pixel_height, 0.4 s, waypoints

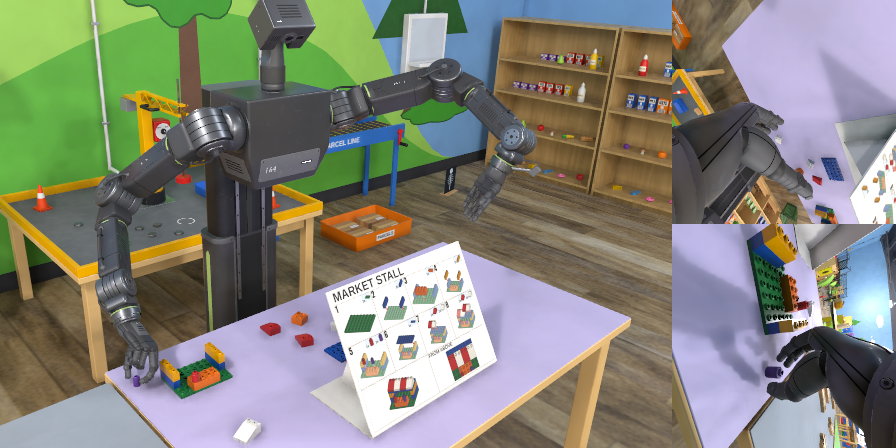R -408 843 1170, -18 88 -43, 92 0 -39, 30, tips 12 18 105, 20 60 105, 5 61 105, -8 34 55, -18 32 50. L 378 565 1523, -57 60 -56, -1 -69 -73, 81, tips 13 10 103, 18 -89 104, 3 -90 105, -11 -90 102, -24 -88 86. Base. Camera 865, 1 37 93, 100 -3 0

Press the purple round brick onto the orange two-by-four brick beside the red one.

R136377018500500500493t500507500i500495500m500494500r500500500l500500500 L476209301i500500500m500500500
